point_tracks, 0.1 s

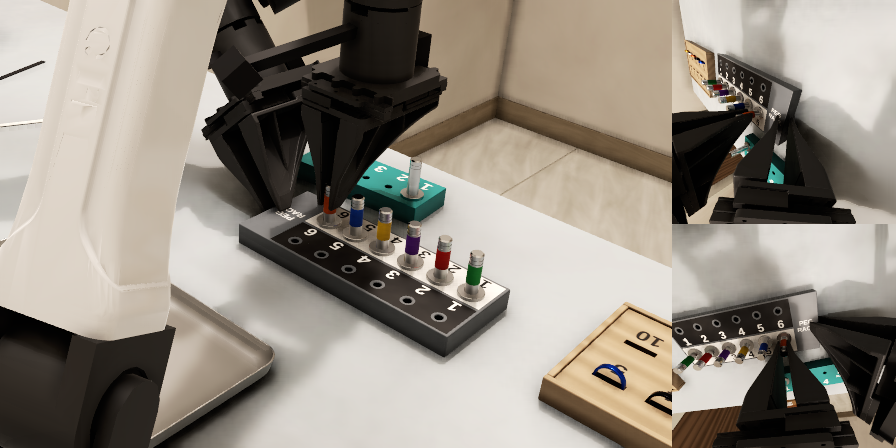R -4 -24 685, -7 86 51, -75 -38 54, 9. L -51 -19 718, 46 89 -2, -60 33 73, 15. Camera 373, 6 -86 -51
0: (340.5, 43.1, 0.625)
1: (343.3, 198.4, 0.678)
2: (315.8, 185.2, 0.693)
10: (205.0, 69.4, 0.721)
11: (260.6, 206.9, 0.730)
12: (283.9, 192.1, 0.705)

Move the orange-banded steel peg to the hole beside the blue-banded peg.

0: (340.7, 43.1, 0.624)
1: (351.4, 202.1, 0.673)
2: (309.3, 182.1, 0.697)
10: (204.6, 70.8, 0.722)
11: (257.5, 209.6, 0.735)
12: (285.2, 192.6, 0.705)
